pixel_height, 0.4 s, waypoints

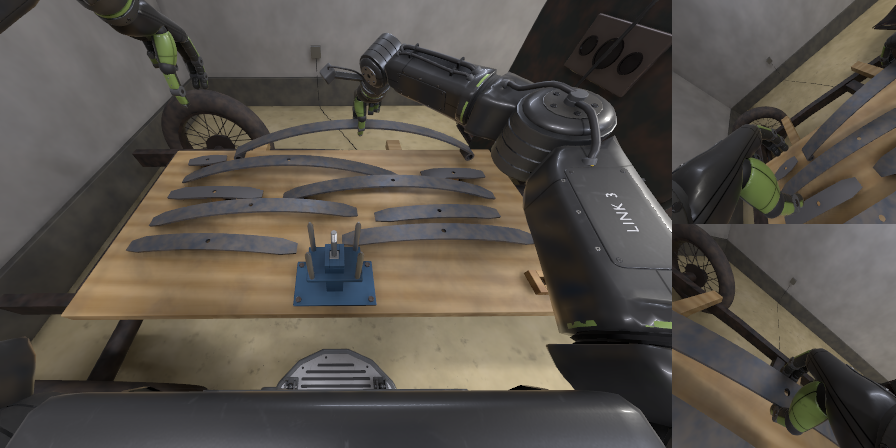R 68 334 607, 0 100 5, -2 -5 100, 26, tips 15 26 124, 24 69 125, 6 65 125, -10 43 56, -22 42 51. L -280 185 472, 0 100 0, 2 0 -100, 63, tips 15 -8 124, 24 -86 125, 6 -86 125, -10 -40 66, -21 -39 60. Base. Head 0 52. Camera 467, 0 79 61, 100 0 0

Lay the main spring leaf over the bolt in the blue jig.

R359124139500500500485t503521493i498487497m499493497r500500500l500500500 L190089282500500500500t500500500i499500500m500500500r500500500l500500500
